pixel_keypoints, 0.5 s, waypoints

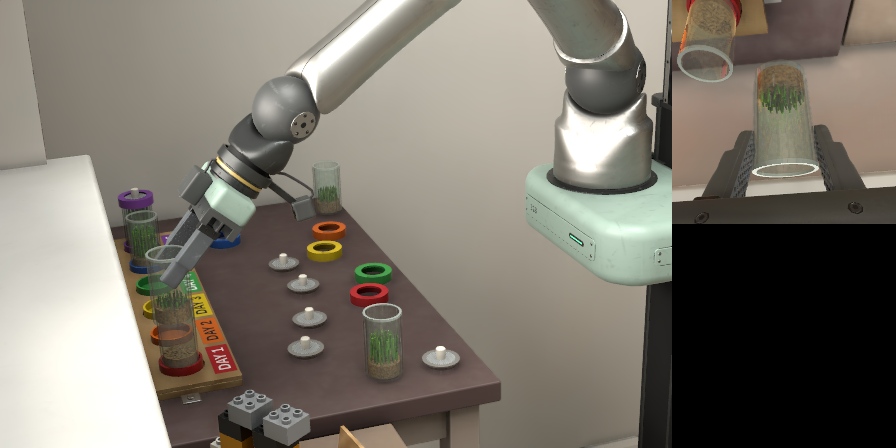R -191 49 1253, -60 79 10, 28 33 -90, 47. Camera 659, -5 -93 -36

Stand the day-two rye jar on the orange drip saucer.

R399372568337477564344501571
